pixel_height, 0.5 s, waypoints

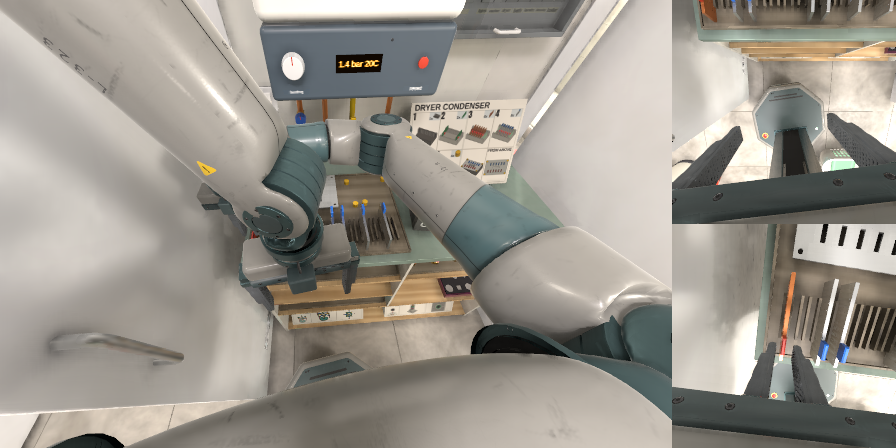R -241 519 370, 1 100 0, 100 -1 8, 24. L -48 401 145, 0 100 0, 97 0 22, 128. Camera 633, 0 80 60, 100 0 0

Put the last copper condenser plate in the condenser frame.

R252236080500499501500 L308292233500500500500
